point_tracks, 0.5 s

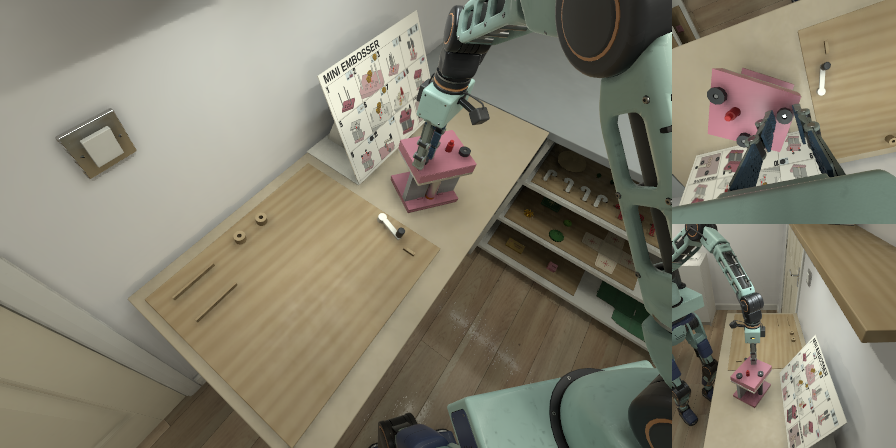R 201 -156 799, -4 55 83, -64 62 -44, 33. Base. Camera 743, 4 -56 -83
0: (439.5, 110.8, 0.699)
1: (430.3, 147.9, 0.811)
2: (417.8, 160.5, 0.787)
base: (0.000, 0.000, 0.000)

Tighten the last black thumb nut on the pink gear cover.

0: (438.5, 111.0, 0.700)
1: (422.3, 146.0, 0.814)
2: (424.0, 162.9, 0.785)
